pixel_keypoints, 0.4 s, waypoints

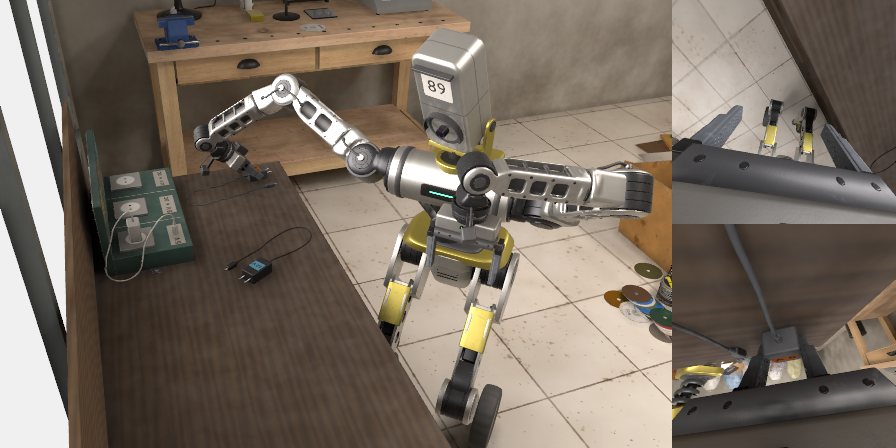R -245 -158 1955, 60 40 69, -50 -49 71, 39. L 240 85 1230, -2 83 56, -90 -25 34, 110. Base. Camera 1760, 2 -83 -56

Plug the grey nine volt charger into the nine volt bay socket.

R390375486417411493414406479
